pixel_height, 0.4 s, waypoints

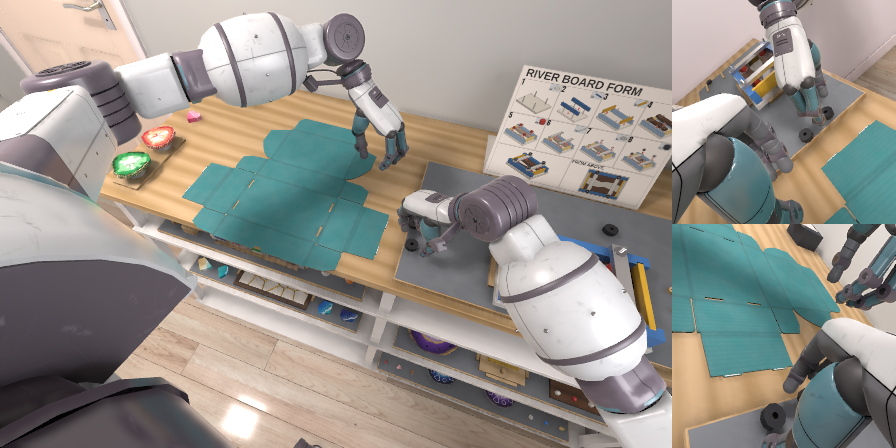R 177 617 408, 0 100 -1, -45 1 89, 33, tips 21 21 153, 21 94 154, 9 54 93. L 90 530 577, 0 100 0, -84 0 55, 34, tips 21 -31 154, 30 -85 155, 5 -85 155. Base. Camera 675, 0 81 59, 100 0 0

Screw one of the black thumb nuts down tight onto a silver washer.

R413241041501500501494t500504500i501496500m500500501 L374156145500500500501t499501500i500499500m500500500 B500500500
